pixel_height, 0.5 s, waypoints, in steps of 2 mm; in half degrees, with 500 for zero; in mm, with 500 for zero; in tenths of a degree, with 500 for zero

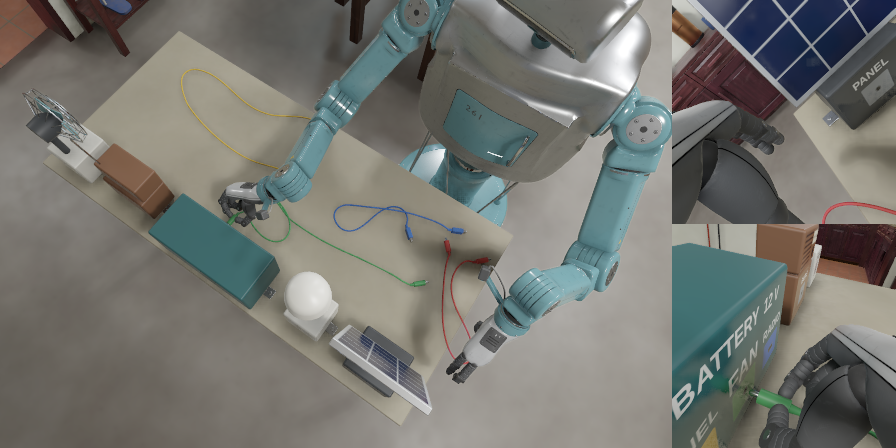R -238 1051 391, -33 84 -43, -79 0 61, 1, tips 18 34 106, 19 56 108, 6 45 62. L 285 970 78, 0 100 0, 57 0 82, 96, tips 15 12 123, 21 -106 124, 4 -106 125. Base. Camera 1841, 1 94 34, 100 -1 0

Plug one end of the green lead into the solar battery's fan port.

R230221394500498500499t500506497i501494496m500500500 B500500500
